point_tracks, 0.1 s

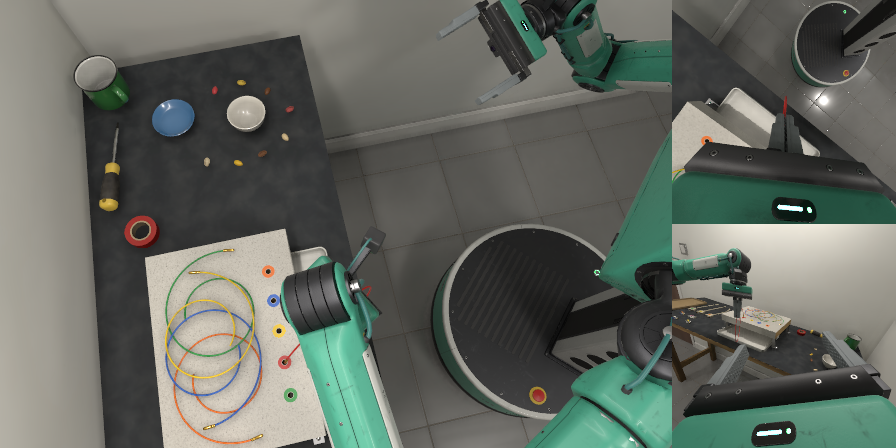R 205 -253 796, -83 55 -11, -54 -84 -7, 110. L 29 110 781, 23 12 97, 67 70 -25, 1. Camera 1746, 0 -32 -95
0: (522.8, 26.5, 0.809)
1: (484.7, 99.2, 0.800)
2: (442.1, 29.2, 0.791)
10: (336.0, 295.0, 0.665)
11: (358.4, 298.3, 0.779)
12: (349.2, 288.3, 0.784)

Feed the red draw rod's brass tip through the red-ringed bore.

0: (522.9, 26.7, 0.809)
1: (484.7, 99.3, 0.800)
2: (442.2, 29.2, 0.791)
10: (335.0, 296.5, 0.669)
11: (357.2, 299.3, 0.782)
12: (348.5, 289.8, 0.787)
